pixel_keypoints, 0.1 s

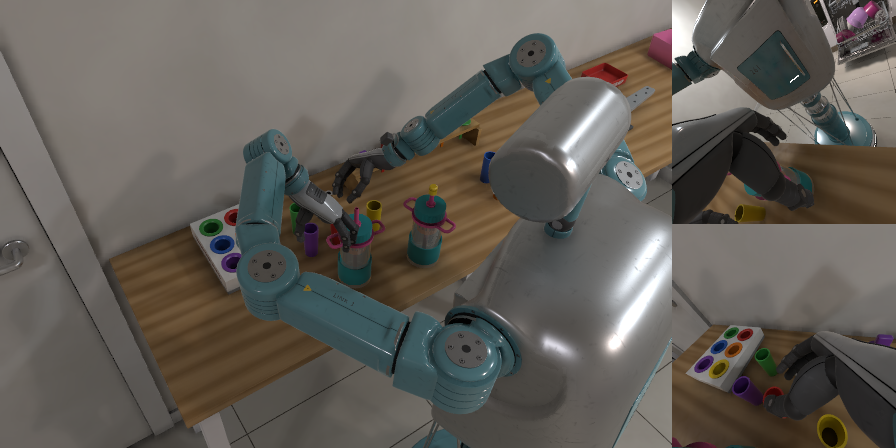R 21 -70 1348, -50 86 3, -57 -36 74, 36, tips 16 22 124, 21 72 125, 4 73 125. L -25 34 1153, 1 70 71, -97 -17 18, 80, tips 15 1 125, 21 -94 125, 4 -95 125. Base. Camera 1917, -1 -70 -72

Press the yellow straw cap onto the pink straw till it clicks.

R528384505509457515497441520t500498500i500501500m501501500 L485458500462517500512530499t501500500i500500500m500500500 B500500500
